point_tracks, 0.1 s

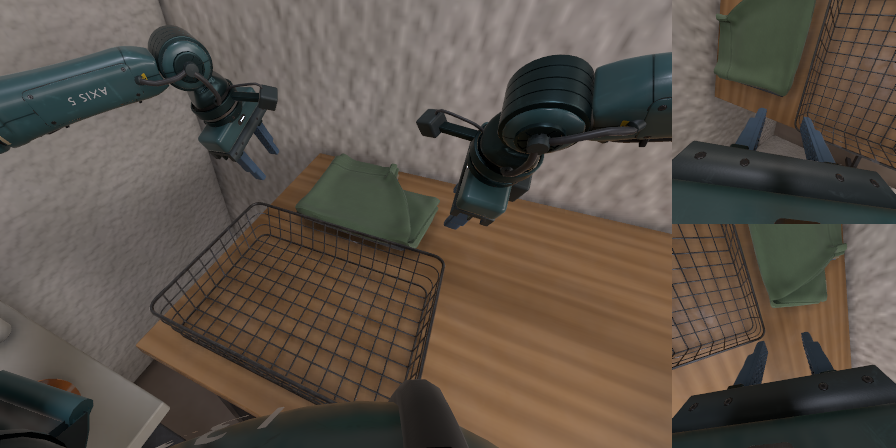R 184 -28 443, 4 33 94, 37 -88 30, 48. L -132 -117 545, 30 43 85, -36 88 -32, 48. Base. Head 14 43. Camera 1297, 0 -73 -68
0: (494.1, 162.2, 0.330)
1: (451.3, 224.2, 0.433)
2: (462.3, 185.1, 0.453)
10: (223.7, 111.0, 0.443)
11: (255.8, 175.1, 0.534)
12: (271.8, 145.4, 0.556)
base: (0.000, 0.000, 0.000)
head: (0.248, 0.750)

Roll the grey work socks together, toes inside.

0: (494.5, 161.8, 0.330)
1: (451.5, 223.9, 0.433)
2: (462.5, 184.8, 0.453)
10: (223.8, 110.8, 0.443)
11: (255.8, 175.1, 0.533)
12: (271.9, 145.4, 0.555)
base: (-0.001, -0.010, -0.002)
head: (0.247, 0.753)
